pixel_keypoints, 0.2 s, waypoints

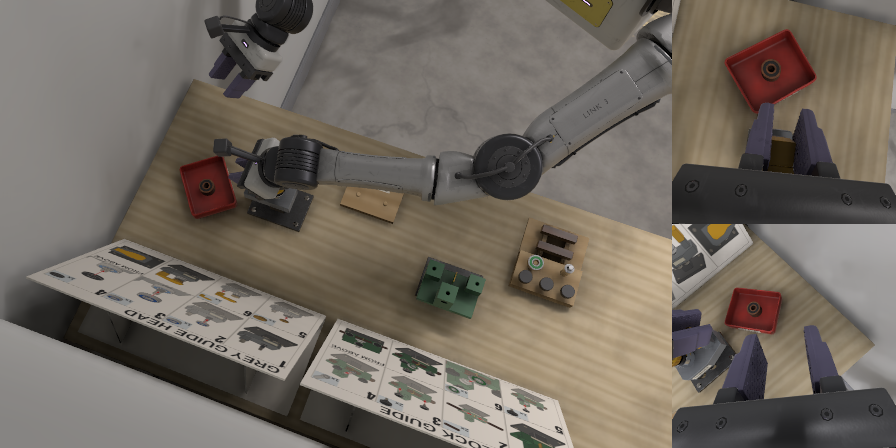R -195 -255 1199, -63 63 45, -59 -77 26, 38. L -168 -94 1217, -62 2 78, 35 -89 30, 22. Camera 1237, 0 -32 -95

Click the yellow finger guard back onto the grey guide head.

R430211500 L444412501415397504400446497
